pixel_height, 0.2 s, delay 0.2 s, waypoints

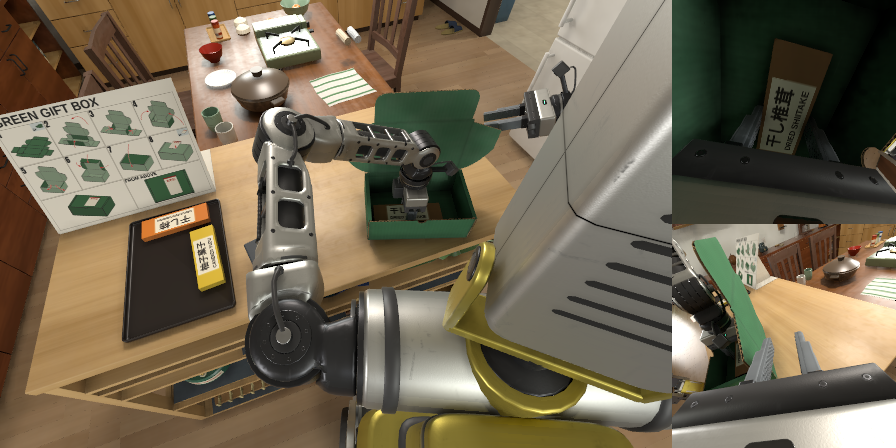R 334 477 621, -92 34 22, 24 2 97, 30. L 147 644 487, 0 100 0, 0 0 -100, 56. Base. Camera 662, -4 81 58, 100 5 0

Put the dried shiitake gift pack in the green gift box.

R489120185500500499500 L406212018500500500518 B500500500
